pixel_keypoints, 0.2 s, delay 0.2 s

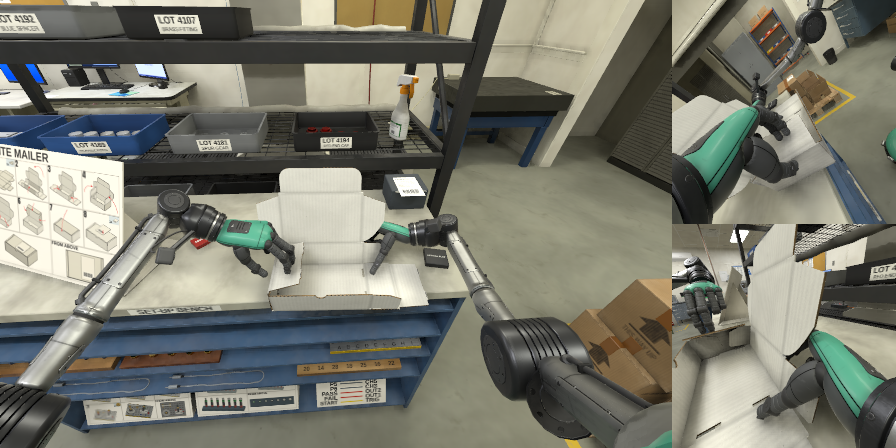R 59 74 673, -72 69 11, -62 -70 34, 82, tips 22 -13 123, 21 63 127, 6 107 125, -10 40 66, -22 39 60. L -131 96 557, 34 73 59, -94 28 20, 41, tips 15 -19 125, 24 -75 125, 6 -75 125, -10 -40 66, -21 -39 59. Base. Head -8 36. Camera 709, 1 -78 -63

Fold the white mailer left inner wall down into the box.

R556498504531563512511528499t489501500i499479492m500501500r500500500l500500500 L409505503425572503453560501t500500500i500500500m500498501l500500500
